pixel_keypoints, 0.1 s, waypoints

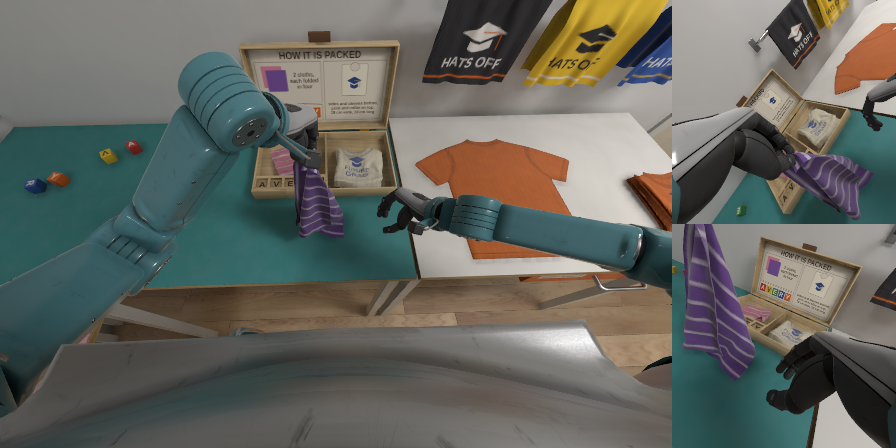R 118 -7 608, -43 48 76, -13 -87 48, 28, tips 15 25 124, 21 68 125, 4 69 125. L -56 -121 466, 2 42 91, -31 86 -40, 0, tips 16 -43 122, 20 -56 125, 4 -54 123. Base. Head -3 61. Camera 1420, 0 -49 -87

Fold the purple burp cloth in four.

R581459495544508494542485488t500502500i500499500m500499500 L457312485467404488471392489t501491497i500509497m500501500 B500500500
